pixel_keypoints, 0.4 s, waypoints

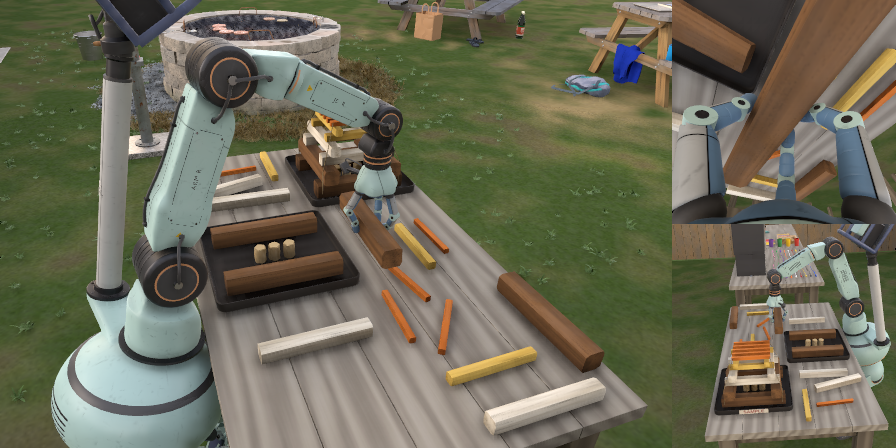R 87 1 1232, -1 86 52, 95 -16 28, 40, tips 0 -41 147, 16 15 143, -16 15 143. Base. Camera 763, 2 -86 -52

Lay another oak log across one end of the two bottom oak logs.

R492412543482482543500478539t500533488i501478495m499479494 B500500500
